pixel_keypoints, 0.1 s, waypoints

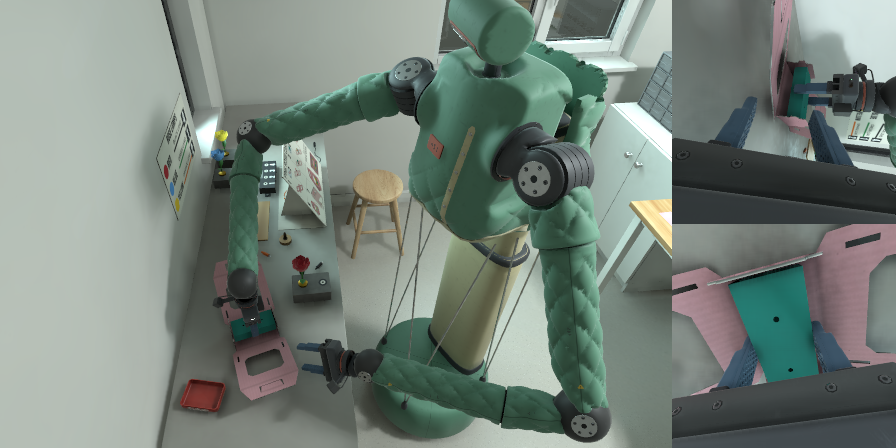R -263 318 1413, 1 72 70, -35 -65 67, 57. L -92 385 1292, -88 3 47, -18 -94 -29, 60. Base. Camera 1244, -1 -72 -69

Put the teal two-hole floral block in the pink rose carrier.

R412619509419666511415640506 L504704500465679500470715499 B500500500
